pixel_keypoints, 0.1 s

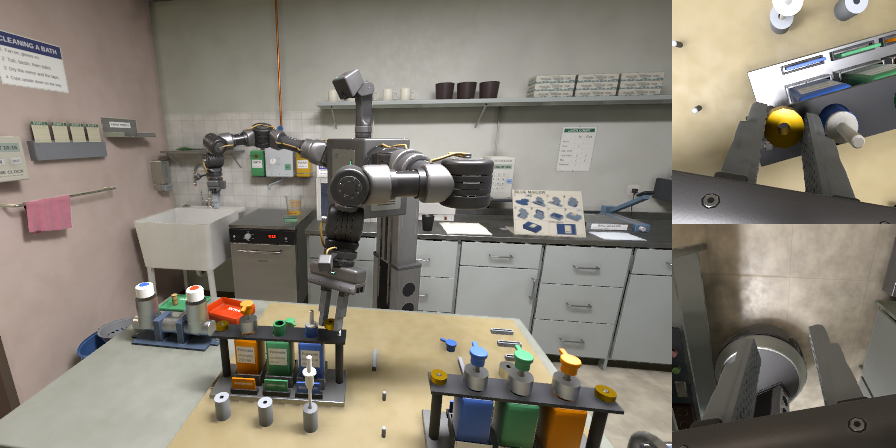R -559 -89 1556, 1 97 25, -12 -24 96, 38. L -11 203 682, -14 99 3, -84 -14 53, 26. Base. Camera 553, 0 -97 -25

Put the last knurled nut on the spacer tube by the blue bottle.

R379432501380472501383469501 L503558502491641492499645512 B500500500
